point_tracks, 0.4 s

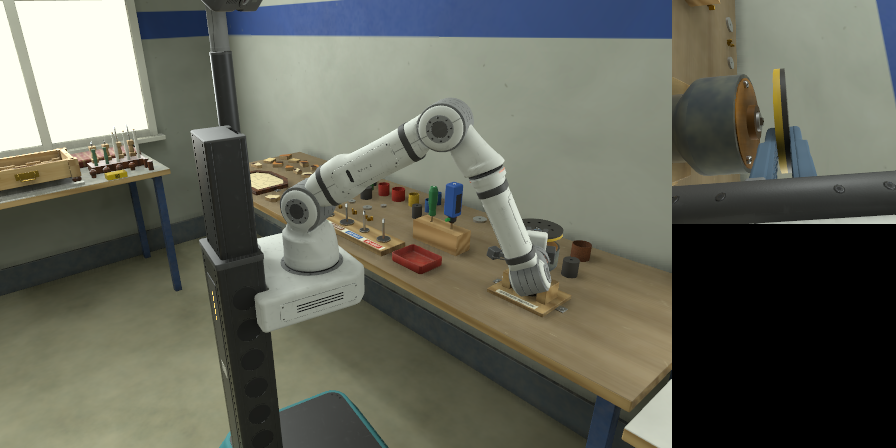R 505 33 1229, 41 -37 83, -4 -92 -39, 11. Base. Camera 1484, -4 -92 -39
0: (532.4, 256.2, 1.129)
1: (535.2, 241.7, 1.235)
2: (536.7, 230.3, 1.223)
base: (0.000, 0.000, 0.000)

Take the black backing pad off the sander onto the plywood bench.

0: (532.6, 252.5, 1.126)
1: (535.7, 236.2, 1.230)
2: (536.7, 228.9, 1.223)
